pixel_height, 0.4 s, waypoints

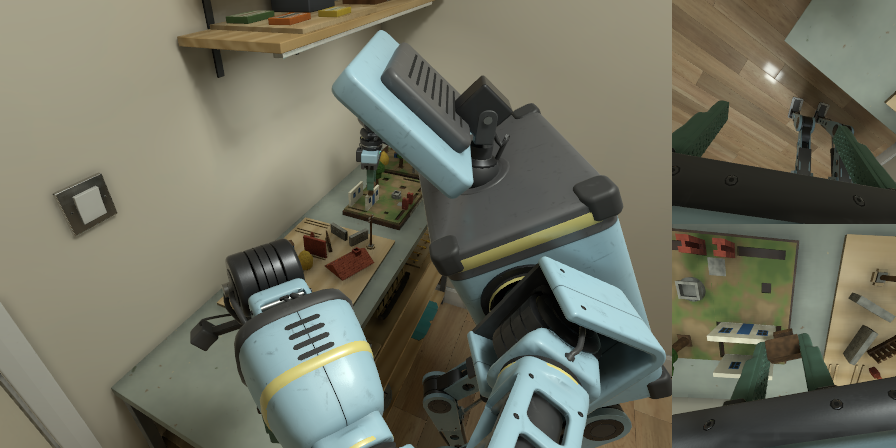R 85 603 1119, 0 100 -1, -21 -1 -98, 31. L -88 497 332, 1 100 0, 9 0 100, 110. Base. Camera 741, -2 56 83, 100 4 0

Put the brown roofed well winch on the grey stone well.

R388180108501523499487 L286390244 B500500500
